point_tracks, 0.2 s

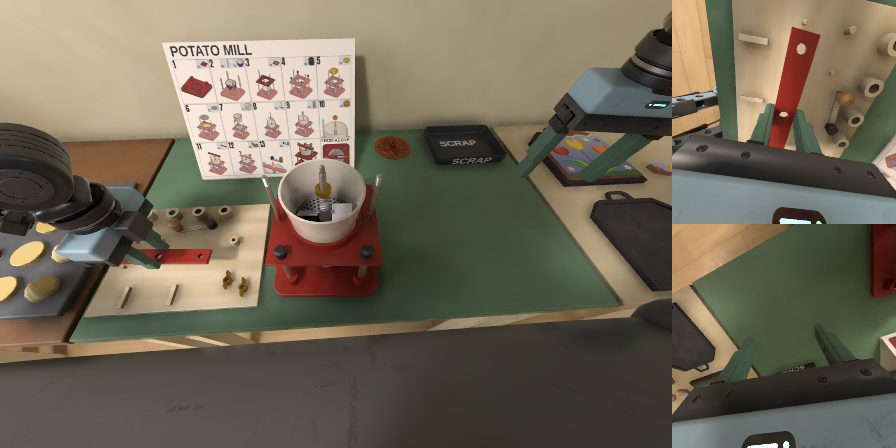R 326 -81 327, 1 56 83, -99 -9 7, 81. L -331 56 410, 1 55 83, 0 -83 55, 28. Base. Head -4 56. Camera 451, 0 -55 -83
0: (655.9, 77.9, 0.227)
1: (595.8, 170.4, 0.324)
2: (522.1, 165.3, 0.331)
10: (95.8, 215.3, 0.310)
11: (160.2, 242.0, 0.424)
12: (148.5, 265.6, 0.397)
base: (0.000, 0.000, 0.000)
head: (-0.066, 0.984)

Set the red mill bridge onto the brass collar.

0: (655.4, 78.2, 0.228)
1: (595.6, 170.5, 0.324)
2: (522.0, 165.4, 0.331)
10: (83.8, 188.4, 0.274)
11: (154.0, 232.5, 0.379)
12: (148.5, 242.9, 0.368)
head: (-0.065, 0.982)
